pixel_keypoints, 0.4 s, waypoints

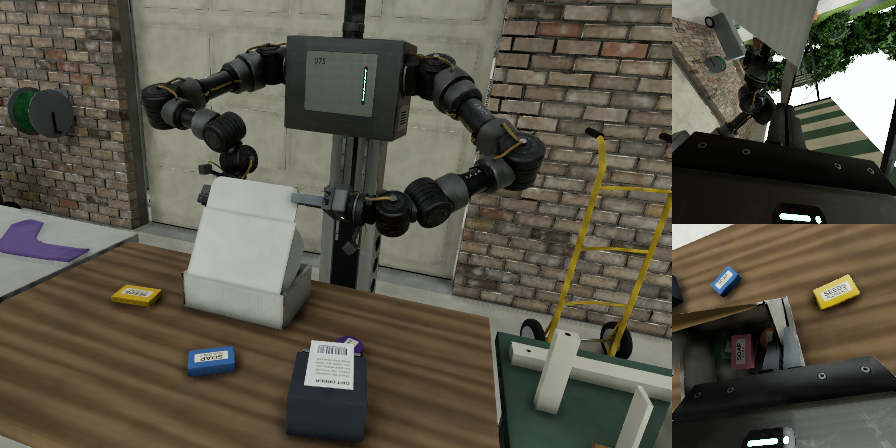R -298 28 977, -25 91 -33, -94 -15 31, 2. L -83 -54 893, -95 -16 25, -22 -18 -96, 2. Base. Camera 531, 7 -93 -35

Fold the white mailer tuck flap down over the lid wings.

R390452497382523497365518505 L513475499458460503460463496 B500500500
